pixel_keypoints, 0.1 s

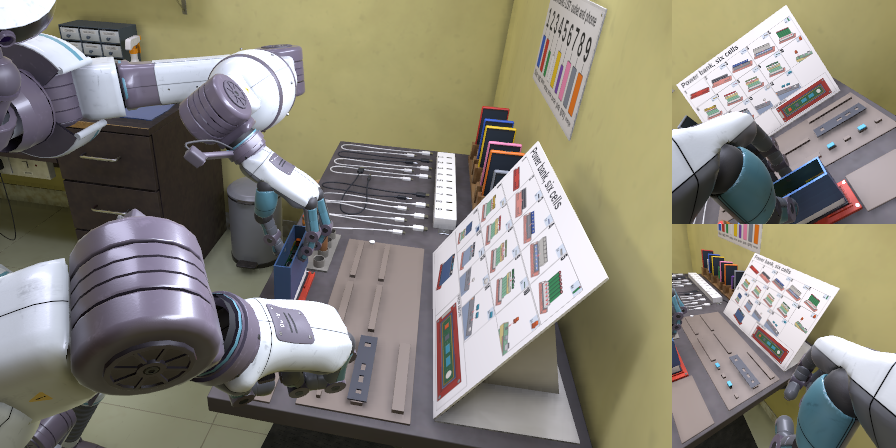R -51 166 524, -16 67 72, 93 -14 34, 11, tips 24 36 133, 26 80 136, 9 54 93. L -74 40 859, -1 87 49, -99 -8 13, 21, tips 21 -36 153, 30 -78 155, 6 -79 154. Base. Camera 578, 4 -87 -50

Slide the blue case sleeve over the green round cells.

R462648500437745501462736498t500500500i500500500m500500500 L453436501447532499463534501t505472491i499519493m500508497 B500500500
